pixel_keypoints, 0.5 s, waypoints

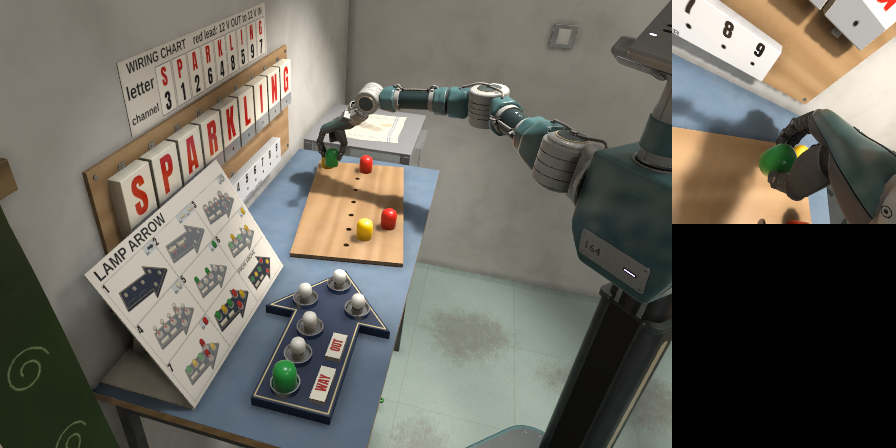R -12 -213 1521, -5 83 55, -86 -32 40, 34, tips 15 22 124, 24 70 125, 7 71 125, -10 41 57, -21 40 52. Base. Camera 758, 3 -83 -55

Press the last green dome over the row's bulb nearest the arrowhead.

R493340419498403424486398421t504540484i498481495m499479492r499502499l500502499 B500500499
